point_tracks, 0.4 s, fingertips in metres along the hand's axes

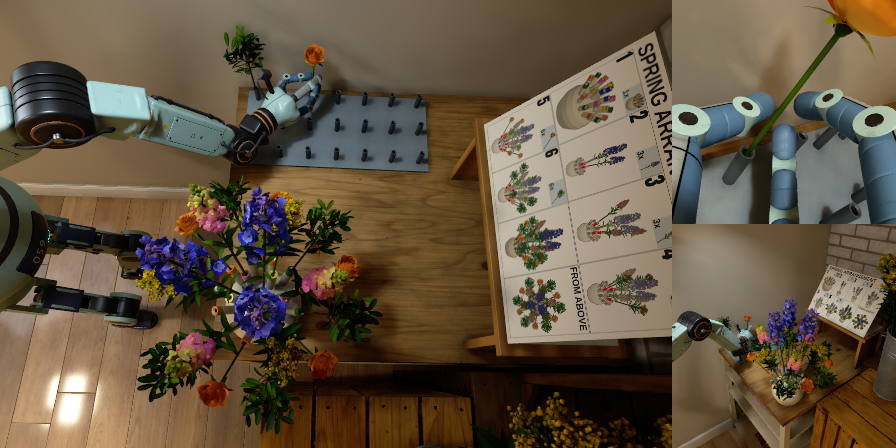R -54 -338 1018, 65 -67 36, 75 64 -16, 16, tips 0 -16 146, 14 8 147, -14 8 147. Base. Camera 955, 4 -32 -95
0: (276.9, 109.7, 0.975)
1: (306.6, 76.3, 1.021)
2: (317.9, 85.4, 1.015)
3 thumb: (0.000, -0.016, 0.146)
4 index: (0.014, 0.008, 0.147)
5 middle: (-0.014, 0.008, 0.147)
base: (0.000, 0.000, 0.000)

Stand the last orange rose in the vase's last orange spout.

0: (275.2, 108.5, 0.976)
1: (305.0, 75.2, 1.022)
2: (316.2, 84.1, 1.016)
